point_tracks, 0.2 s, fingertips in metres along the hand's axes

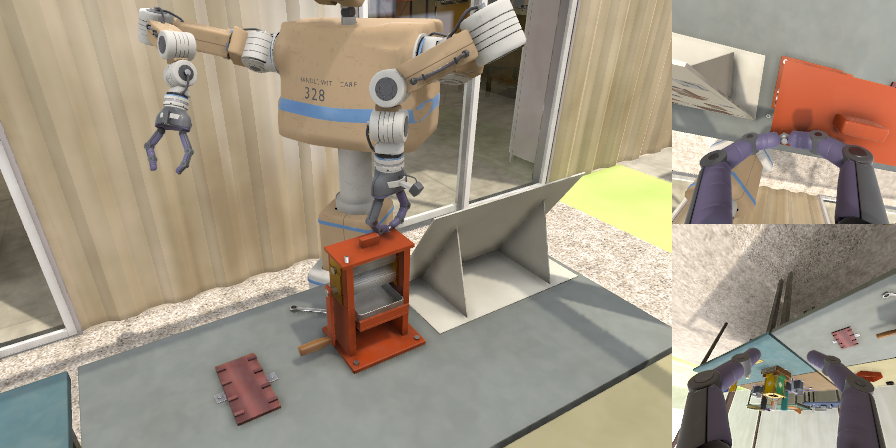R -426 -144 1228, -14 99 -3, 97 13 -19, 54, tips 0 -35 146, 0 35 146. L 115 14 1061, 5 87 48, -74 36 -57, 7, tips 0 12 129, 0 -12 130. Base. Camera 788, -5 -87 -49
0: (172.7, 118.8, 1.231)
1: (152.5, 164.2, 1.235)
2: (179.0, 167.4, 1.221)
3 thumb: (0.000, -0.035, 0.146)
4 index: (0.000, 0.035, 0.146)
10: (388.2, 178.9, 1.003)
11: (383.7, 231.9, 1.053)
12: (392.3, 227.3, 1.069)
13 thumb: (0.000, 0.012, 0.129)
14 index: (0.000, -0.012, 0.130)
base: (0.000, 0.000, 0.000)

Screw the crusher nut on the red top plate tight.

0: (172.7, 118.8, 1.231)
1: (152.3, 164.1, 1.235)
2: (179.1, 167.4, 1.221)
4 index: (0.000, 0.036, 0.146)
10: (388.0, 179.0, 1.003)
11: (383.4, 230.3, 1.059)
12: (392.2, 229.0, 1.062)
13 thumb: (0.000, 0.001, 0.122)
14 index: (0.000, 0.009, 0.117)
